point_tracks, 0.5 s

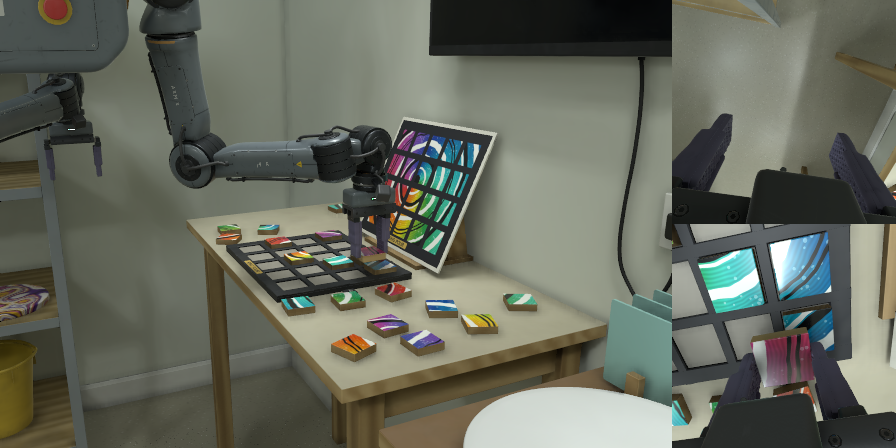R 66 49 1266, 1 96 26, 91 -12 40, 49. L -631 -125 1537, 1 96 26, 91 -12 40, 94. Base. Camera 1246, -1 -96 -26
0: (368.1, 188.7, 1.234)
1: (352.8, 249.9, 1.252)
2: (383.3, 245.0, 1.279)
10: (69.2, 122.0, 1.505)
11: (99.8, 169.8, 1.560)
12: (49.5, 173.7, 1.514)
base: (0.000, 0.000, 0.000)

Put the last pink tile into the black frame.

0: (327.3, 179.3, 1.341)
1: (323.0, 237.6, 1.345)
2: (333.0, 229.7, 1.402)
10: (69.1, 122.0, 1.505)
11: (99.8, 169.7, 1.559)
12: (49.4, 173.7, 1.513)
